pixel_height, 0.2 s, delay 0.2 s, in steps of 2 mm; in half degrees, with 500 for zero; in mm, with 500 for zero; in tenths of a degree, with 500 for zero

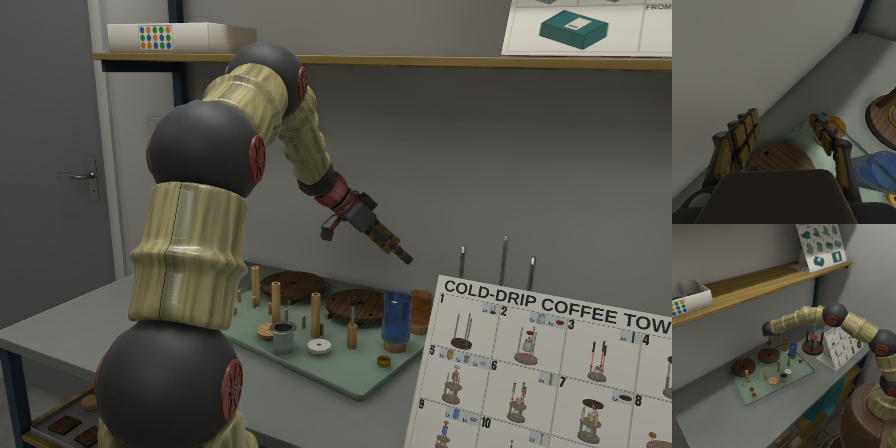R 154 410 1186, 69 67 26, 31 5 -95, 82. Base. Camera 1397, 1 28 96, 100 -2 0

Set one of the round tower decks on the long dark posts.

R361262470504517492500 B500500500
